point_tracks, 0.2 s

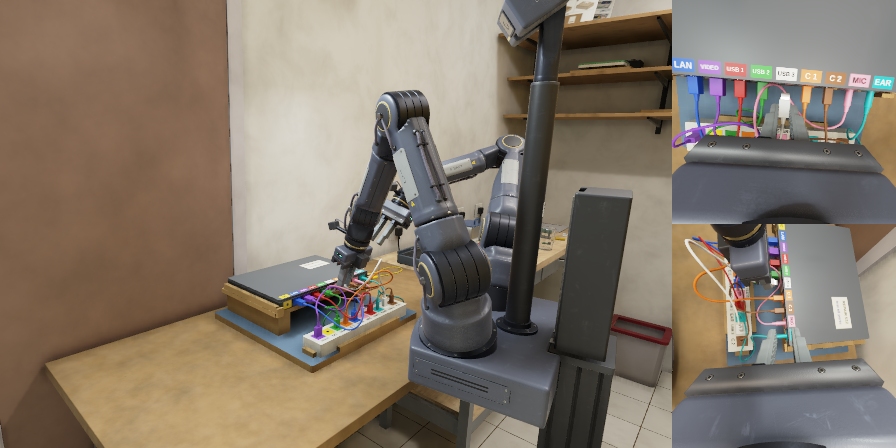R 125 45 1300, -58 81 -10, -68 -41 61, 21. L 21 168 1209, -25 88 40, 69 -13 72, 15. Base. Camera 543, 2 -98 -21
0: (398.1, 206.1, 1.312)
1: (380.8, 240.8, 1.288)
2: (371.0, 235.0, 1.312)
10: (353.9, 246.0, 1.160)
11: (346.5, 280.9, 1.221)
12: (338.2, 283.7, 1.196)
base: (0.000, 0.000, 0.000)

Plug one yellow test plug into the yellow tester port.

0: (391.5, 204.3, 1.357)
1: (369.6, 235.6, 1.349)
2: (361.4, 227.8, 1.370)
10: (353.0, 251.0, 1.165)
11: (343.9, 286.1, 1.221)
12: (339.1, 287.8, 1.206)
